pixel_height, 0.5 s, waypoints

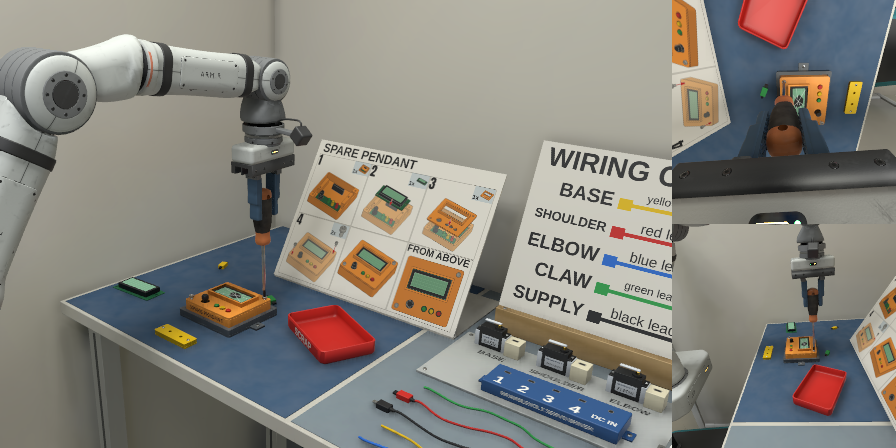R -116 365 1133, 0 100 0, -57 0 -82, 31. Camera 566, 1 32 95, 100 -2 0

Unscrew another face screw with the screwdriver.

R263210200500366500490
